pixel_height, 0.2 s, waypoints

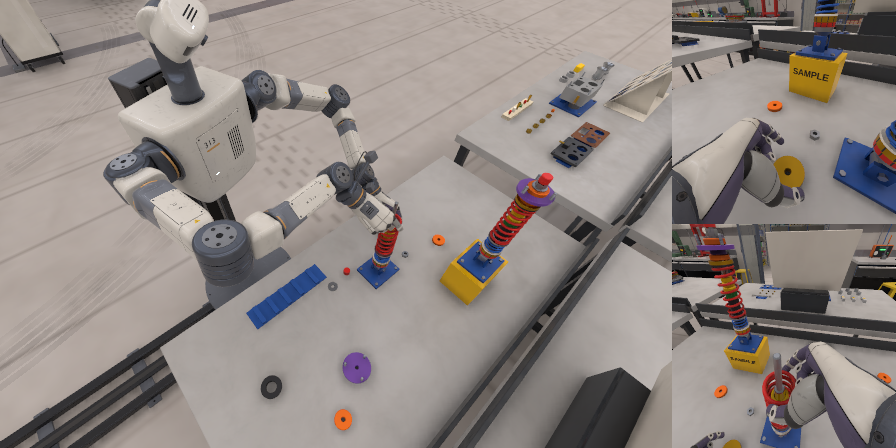R 174 689 535, 48 81 34, 58 0 -81, 35, tips 15 13 125, 15 80 126, 6 45 63, -11 43 56, -22 42 51. L 220 936 696, 1 82 -57, -100 0 -1, 48, tips 15 -4 124, 15 -90 126, 6 -44 74, -10 -40 66, -21 -39 59. Base. Camera 987, 2 80 60, 100 -3 0

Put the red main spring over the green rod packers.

R390221292500500500485t502513499i501487499m500499500r500500500l501499501 L387226052499501500501t500501500i500499500m500500500r500500500l499499499 B500500500
